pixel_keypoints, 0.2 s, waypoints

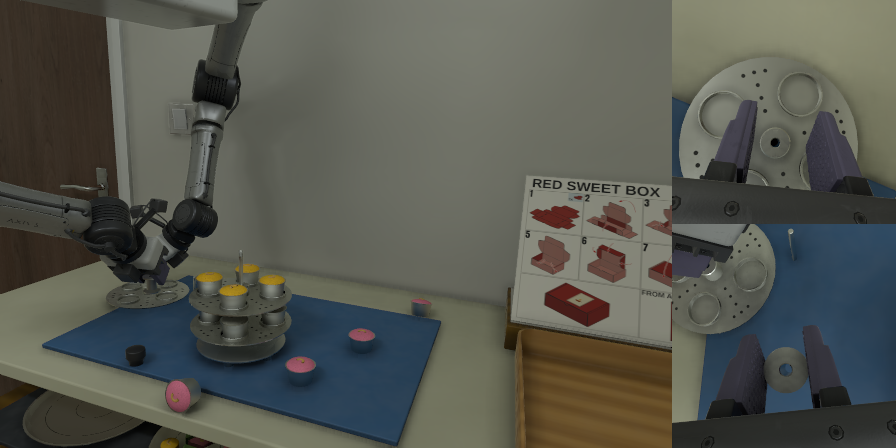R -358 96 899, 9 53 84, 99 7 -15, 31. L -438 100 1060, -73 65 22, 10 -22 97, 41. Base. Camera 426, 4 -97 -23

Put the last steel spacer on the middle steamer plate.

R297497478318545481339548478 L344513500 B500500500
